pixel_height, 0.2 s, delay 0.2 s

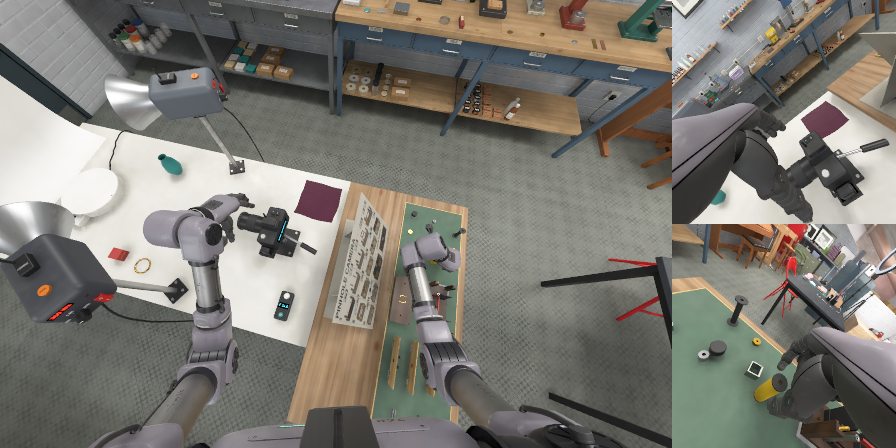R 404 862 188, 1 100 0, 99 -1 -14, 24, tips 15 19 124, 23 73 126, 5 44 75, -11 40 67, -27 37 59. L -285 620 251, 0 100 0, -29 0 -96, 96, tips 15 12 123, 26 -105 124, 5 -106 125, -16 -106 122, -40 -102 103. Base. Head -3 69. Camera 939, 0 93 36, 100 0 0

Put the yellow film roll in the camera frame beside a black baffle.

R439258077500500500492t500505500i500494500m500501499r500500500l500500499 L239220319 B500500500
